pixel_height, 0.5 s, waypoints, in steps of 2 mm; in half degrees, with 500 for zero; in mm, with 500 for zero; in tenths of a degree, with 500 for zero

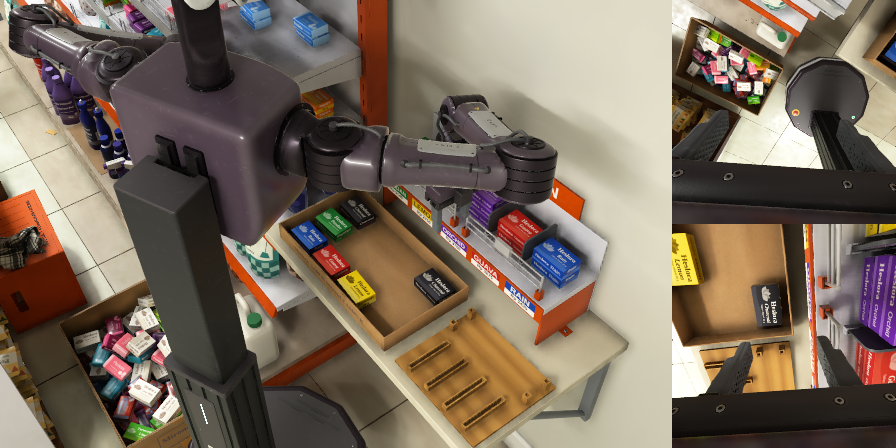R 189 1191 1160, 1 100 0, 84 0 54, 65. L -386 1182 1375, 0 100 0, 86 0 -52, 110. Base. Camera 2240, -4 72 70, 100 5 0

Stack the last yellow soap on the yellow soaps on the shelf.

R376258470500503500500 L198159529
